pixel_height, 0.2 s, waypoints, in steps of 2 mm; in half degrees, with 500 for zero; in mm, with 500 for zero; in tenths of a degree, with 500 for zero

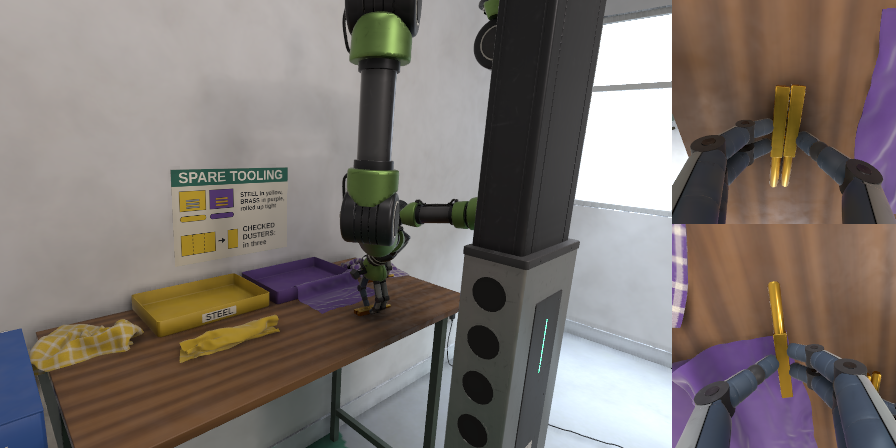R 154 441 1272, 0 100 1, 55 0 -83, 7, tips 0 -13 144, 12 11 146, -12 11 146. L 122 477 1102, 0 100 0, -56 0 83, 22, tips 0 20 145, 12 -18 146, -12 -19 146. Base. Camera 1344, 1 21 98, 100 -4 0

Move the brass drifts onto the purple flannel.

R376275452500500500493t500521490i500479489m500481490 L368304435500499500485t500486495i500513495m500512496 B500500500
